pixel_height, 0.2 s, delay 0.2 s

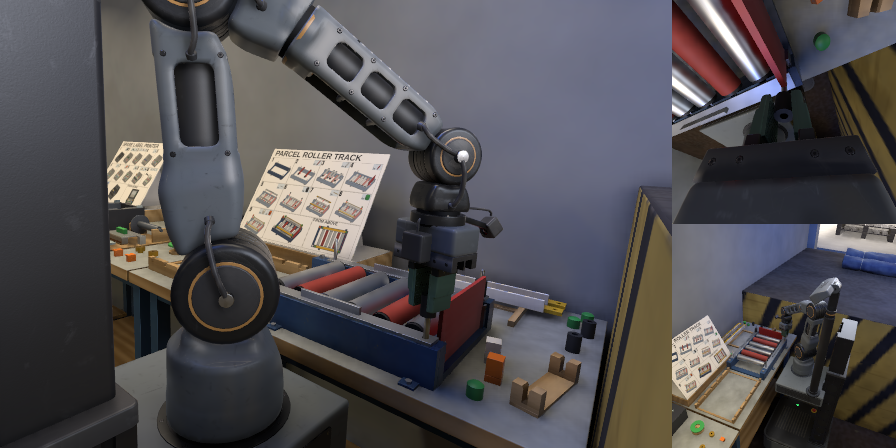R 137 179 504, 0 100 0, 62 0 -79, 20. Base. Camera 299, 1 17 99, 100 -6 0

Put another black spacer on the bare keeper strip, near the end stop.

R427317092500500500480 B500500500
